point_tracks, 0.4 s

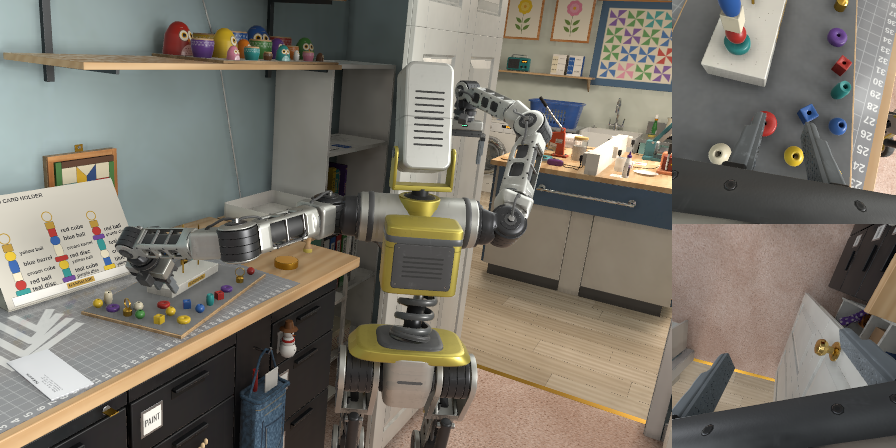R 384 -204 1913, -7 96 29, -100 -7 -1, 110. L -441 162 1590, 16 57 80, 94 16 -31, 38. Base. Camera 719, 7 -96 -29
0: (462.9, 119.2, 1.878)
1: (478.6, 159.2, 1.913)
2: (437.2, 156.3, 1.912)
10: (146.6, 261.3, 1.494)
11: (175.1, 287.6, 1.582)
12: (156.1, 283.3, 1.599)
base: (0.000, 0.000, 0.000)

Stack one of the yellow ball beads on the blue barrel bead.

0: (462.8, 119.2, 1.879)
1: (478.5, 159.2, 1.914)
2: (437.2, 156.3, 1.913)
10: (149.1, 273.0, 1.472)
11: (178.7, 297.7, 1.561)
12: (159.6, 293.2, 1.579)
